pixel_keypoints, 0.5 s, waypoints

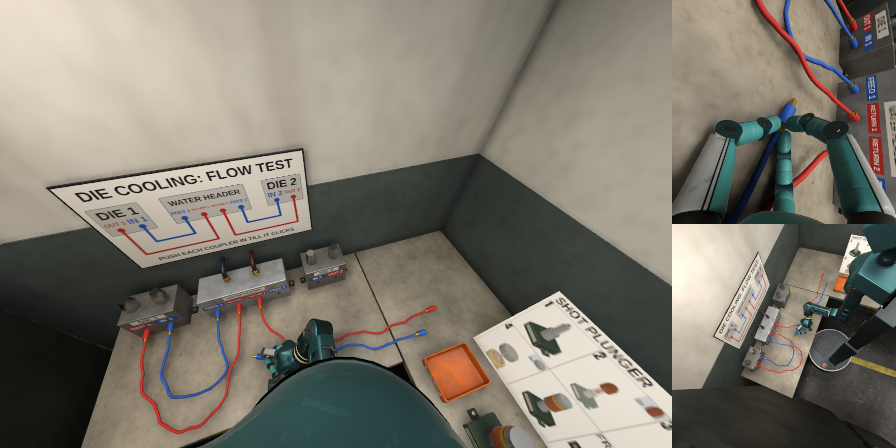R -225 434 736, -79 27 54, -10 -94 32, 9, tips 0 -13 150, 10 6 150, -11 7 151. Base. Camera 852, 0 -68 -73

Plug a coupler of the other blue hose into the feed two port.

R455696484430699488430689484t500511494i486492491m517490490 B500500500
